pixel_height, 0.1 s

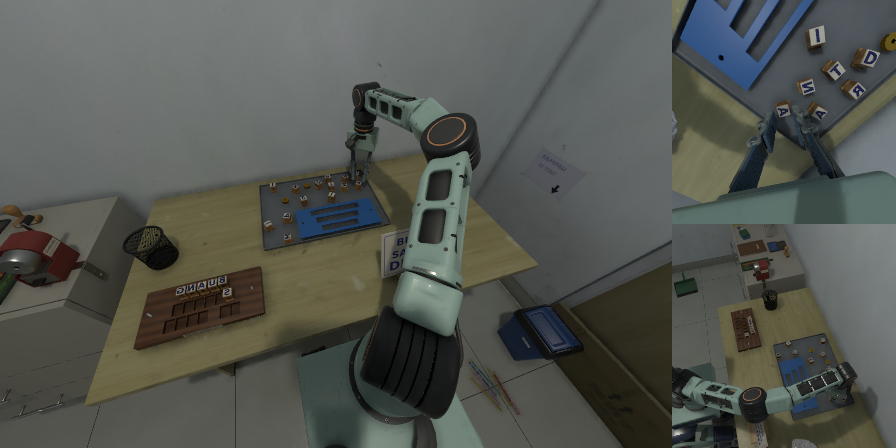R 90 531 709, 0 100 0, -94 0 33, 28. Base. Camera 603, 0 76 65, 100 0 0

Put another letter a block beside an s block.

R358175068500500500507 B500500500
